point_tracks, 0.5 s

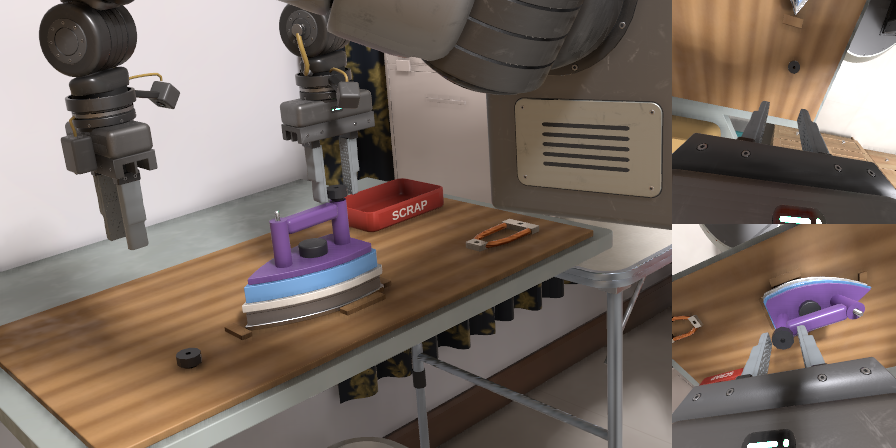R -1 -46 1117, 10 94 31, -83 25 -50, 37. L -226 9 927, 10 94 31, 63 18 -76, 40. Base. Camera 1237, -10 -94 -31
0: (324.4, 95.5, 1.079)
1: (352.4, 182.3, 1.131)
2: (315.9, 192.6, 1.102)
10: (104.4, 121.8, 0.889)
11: (137.8, 236.8, 0.904)
12: (112.7, 226.0, 0.949)
base: (0.000, 0.000, 0.000)

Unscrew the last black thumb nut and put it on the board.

0: (324.3, 95.3, 1.080)
1: (352.4, 188.9, 1.100)
2: (317.6, 185.3, 1.134)
10: (104.6, 121.7, 0.889)
11: (138.0, 236.8, 0.904)
12: (112.9, 226.0, 0.950)
